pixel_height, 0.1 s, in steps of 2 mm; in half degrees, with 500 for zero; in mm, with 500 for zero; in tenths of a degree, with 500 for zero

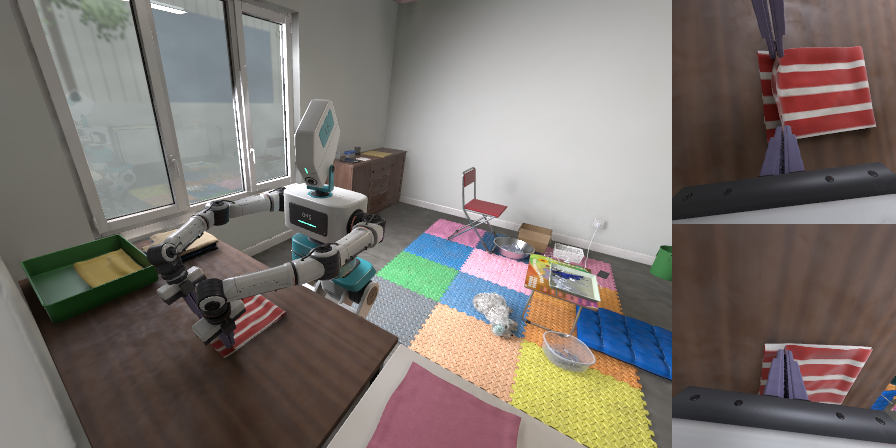R -418 687 726, 32 95 2, 59 -22 77, 3. L -300 686 625, -6 95 32, 60 -22 77, 3. Base. Camera 1478, 1 41 91, 100 -3 0

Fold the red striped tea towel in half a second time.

R203317395500500500501 L228342395500500500501 B500500500
